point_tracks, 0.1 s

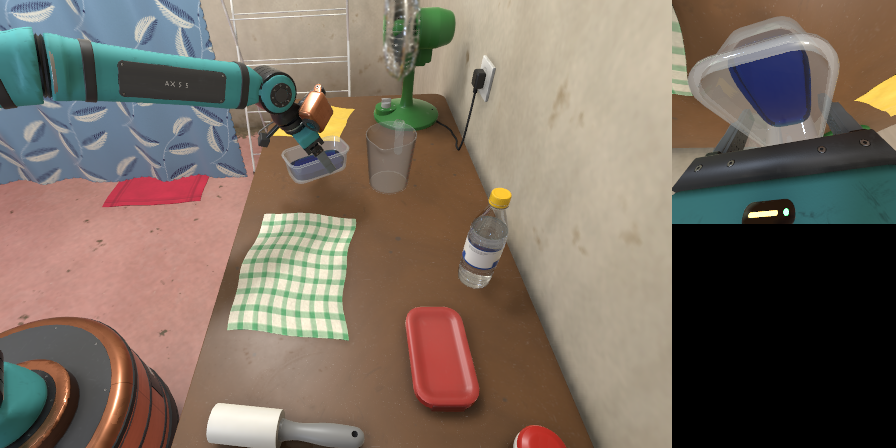R -37 -168 925, 44 49 75, -45 -60 66, 90. Camera 601, -5 -72 -70
0: (295.9, 123.7, 0.834)
1: (330.1, 167.7, 0.889)
2: (311.5, 146.5, 0.961)

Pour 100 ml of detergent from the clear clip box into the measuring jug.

0: (297.1, 93.7, 0.793)
1: (330.6, 142.9, 0.844)
2: (317.4, 123.2, 0.913)
